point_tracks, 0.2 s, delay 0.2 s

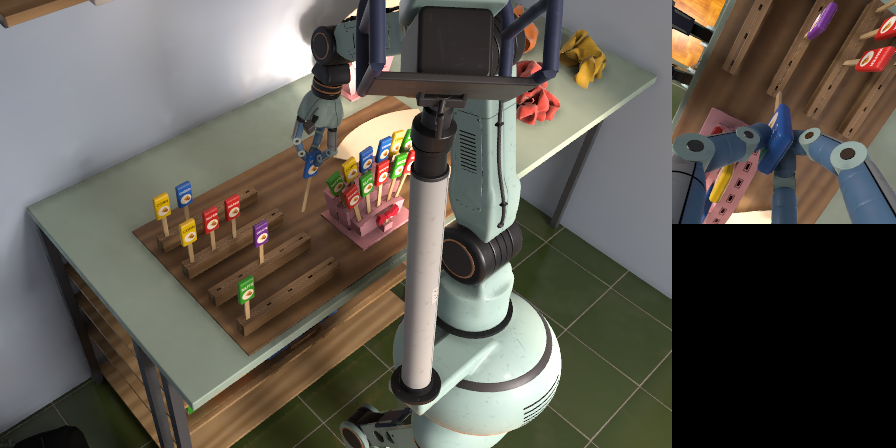R -52 -143 1458, -21 77 60, -68 -55 47, 6, tips 0 -19 146, 5 4 146, -6 4 146. Base. Camera 1242, 6 -68 -73
0: (321.5, 104.6, 1.386)
1: (314.2, 157.8, 1.452)
2: (306.1, 151.7, 1.464)
3: (0.000, -0.019, 0.146)
4: (0.005, 0.004, 0.146)
5: (-0.006, 0.004, 0.146)
base: (0.000, 0.000, 0.000)

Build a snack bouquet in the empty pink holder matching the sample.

0: (355.7, 77.8, 1.438)
1: (344.2, 131.3, 1.496)
2: (336.5, 126.0, 1.508)
3: (0.000, -0.005, 0.140)
4: (-0.011, -0.006, 0.134)
5: (0.011, -0.006, 0.134)
